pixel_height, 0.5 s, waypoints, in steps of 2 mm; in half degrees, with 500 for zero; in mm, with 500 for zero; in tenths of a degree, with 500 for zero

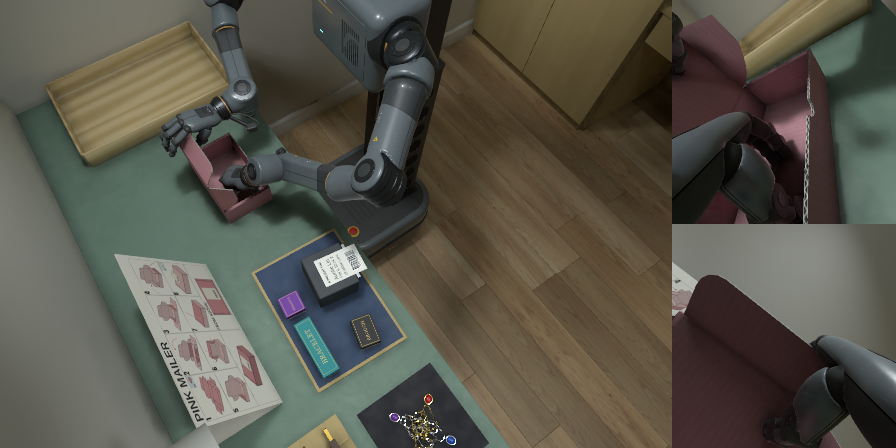R -412 1095 760, -59 68 -43, -56 -73 -39, 41, tips 17 17 124, 26 74 125, 6 75 124, -15 76 121. L -276 1264 742, 0 100 -1, 90 0 -43, 51, tips 18 -15 123, 27 -81 125, 6 -83 125, -13 -40 67. Base. Camera 2063, -1 90 45, 100 1 0

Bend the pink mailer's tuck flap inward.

R179152479501501500497t500502500i500501499r500499500 L243189398501499500505t498504500i500499500m500500501r500500500 B500500500
